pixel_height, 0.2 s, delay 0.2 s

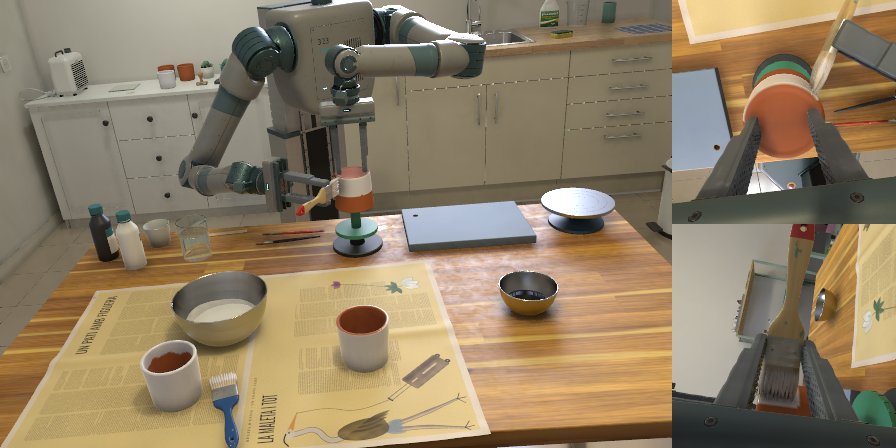R -78 541 1322, 84 2 -54, -4 100 -3, 39. L -6 511 1399, 0 100 0, -100 0 -2, 52. Base. Camera 731, -4 43 90, 100 9 0

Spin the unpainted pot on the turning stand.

R323192189500499500461 L351170211500395499500 B500500500
